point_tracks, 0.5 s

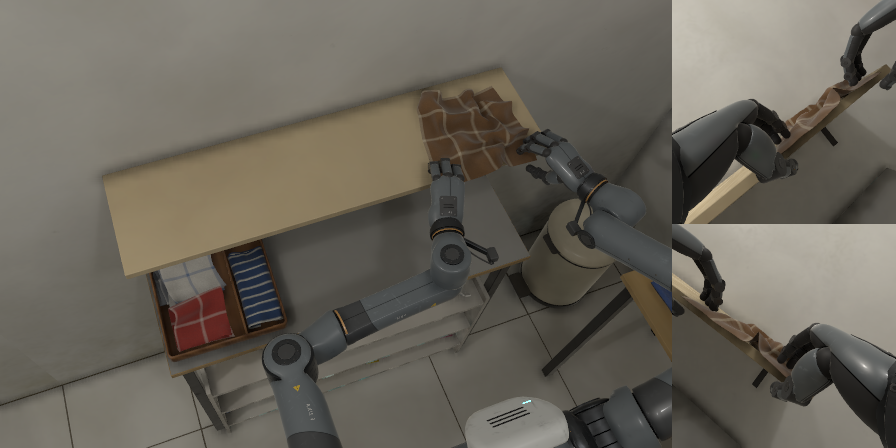R 411 -138 1425, -46 -18 87, -40 -84 -38, 31, tips 17 24 123, 26 70 124, 6 72 125, -15 72 121. L 228 -85 1392, -2 -32 95, -3 95 32, 34, tips 17 -22 123, 26 -73 125, 6 -74 124, -15 -72 121. Base. Camera 1501, 3 -48 -88
0: (571.1, 163.8, 1.321)
1: (531.2, 168.6, 1.435)
2: (524.3, 147.7, 1.416)
3: (0.017, 0.024, 0.123)
4: (0.026, 0.070, 0.124)
5: (0.006, 0.072, 0.125)
6: (-0.015, 0.072, 0.121)
10: (456.0, 198.3, 1.278)
11: (443.7, 194.7, 1.400)
12: (445.9, 169.3, 1.383)
13: (0.017, -0.022, 0.123)
14: (0.026, -0.073, 0.125)
15: (0.006, -0.074, 0.124)
16: (-0.015, -0.072, 0.121)
base: (0.000, 0.000, 0.000)

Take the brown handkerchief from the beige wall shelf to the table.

0: (569.5, 161.6, 1.322)
1: (529.7, 166.4, 1.436)
2: (522.7, 145.0, 1.416)
3: (0.017, 0.022, 0.124)
4: (0.026, 0.071, 0.125)
6: (-0.015, 0.070, 0.121)
10: (454.1, 195.3, 1.278)
11: (442.4, 190.9, 1.400)
12: (444.4, 168.3, 1.385)
13: (0.016, -0.024, 0.123)
14: (0.026, -0.070, 0.125)
15: (0.006, -0.070, 0.125)
16: (-0.015, -0.070, 0.121)
